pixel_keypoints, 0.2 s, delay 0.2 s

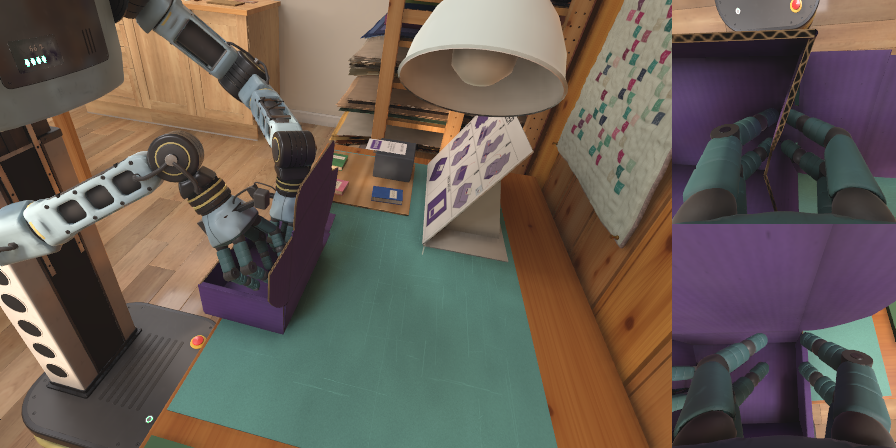R -111 74 612, 51 78 37, -28 56 -78, 33, tips 18 -25 131, 19 24 131, -19 25 131, -19 -25 131. L -105 47 812, -12 84 53, 27 -48 83, 4, tips 18 7 130, 19 -13 132, -19 -15 131, -19 4 127. Base. Camera 1246, 7 -80 -59

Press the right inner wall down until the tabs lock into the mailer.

R399485582445550578432582578t500500500i500500500m500500500r500499500 L454456492459515515450537489t500515501i500486499m500485500r500518504 B500500500
